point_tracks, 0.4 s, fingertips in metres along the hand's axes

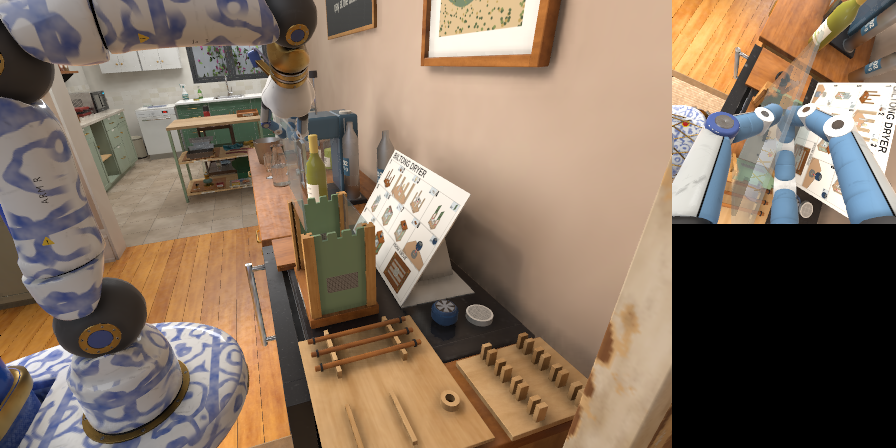R -96 -185 686, -13 36 92, 96 -17 21, 0, tips 0 -9 146, 5 4 145, -4 4 146. Base. Camera 539, -6 -90 -44
0: (287.8, 87.3, 0.576)
1: (282.4, 131.5, 0.684)
2: (292.3, 130.4, 0.688)
3 thumb: (0.000, -0.009, 0.146)
4 index: (0.005, 0.004, 0.145)
5 middle: (-0.004, 0.004, 0.146)
base: (0.000, 0.000, 0.000)

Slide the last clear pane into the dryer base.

0: (288.1, 92.0, 0.578)
1: (273.1, 136.4, 0.683)
2: (302.1, 133.2, 0.695)
3 thumb: (0.000, 0.019, 0.125)
4 index: (-0.027, -0.016, 0.113)
5 middle: (0.027, -0.016, 0.112)
